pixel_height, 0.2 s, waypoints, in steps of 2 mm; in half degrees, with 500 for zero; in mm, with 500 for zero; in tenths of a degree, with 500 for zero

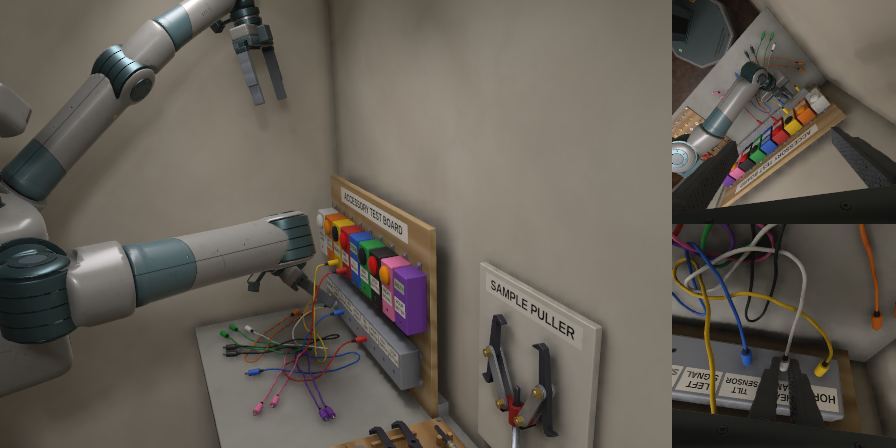R -58 620 1389, 66 72 23, -33 0 94, 13. L -163 86 1395, 22 97 -7, 28 0 96, 128. Base. Camera 1572, -2 28 96, 100 6 0

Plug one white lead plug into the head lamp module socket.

R327300476500500500507 L269096743500499500500 B501500500
